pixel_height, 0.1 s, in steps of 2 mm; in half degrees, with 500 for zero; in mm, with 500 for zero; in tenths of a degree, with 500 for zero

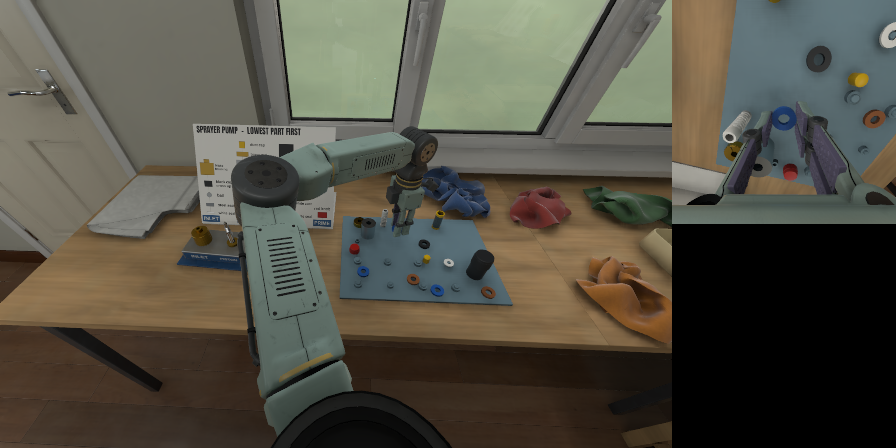R 178 526 542, 0 100 0, 27 0 -96, 29. Base. Camera 1319, 0 69 72, 100 0 0

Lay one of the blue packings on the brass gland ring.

R386216414500500500490 B500500500
